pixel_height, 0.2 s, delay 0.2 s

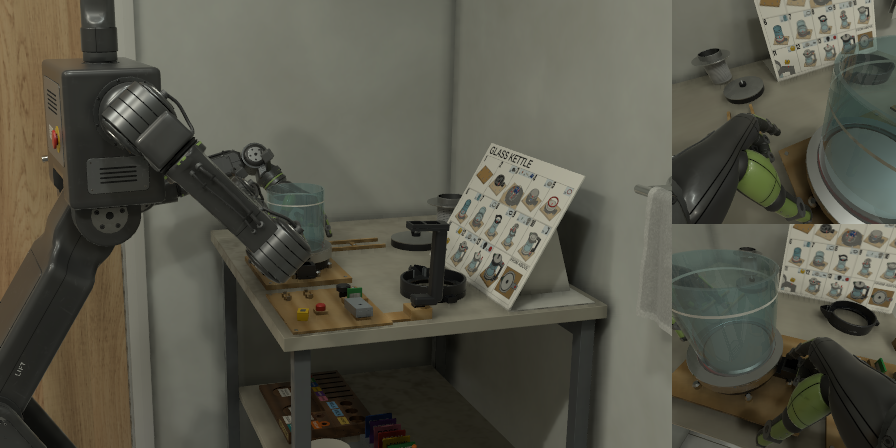R -118 570 2002, -11 86 49, 98 0 22, 72, tips 15 -13 123, 16 105 124, 6 44 75, -10 40 66, -21 39 59. L -73 574 2218, 10 87 -48, -98 0 -20, 72, tips 15 13 123, 15 -105 123, 6 -44 74, -10 -40 66, -21 -39 59. Base. Camera 623, 0 24 97, 100 0 0

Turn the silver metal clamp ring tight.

R303254053493474497501t499501500i500500500m500500500r500500500l500500501 L283235048508475503501t500500500i500500500r500501500l501500499
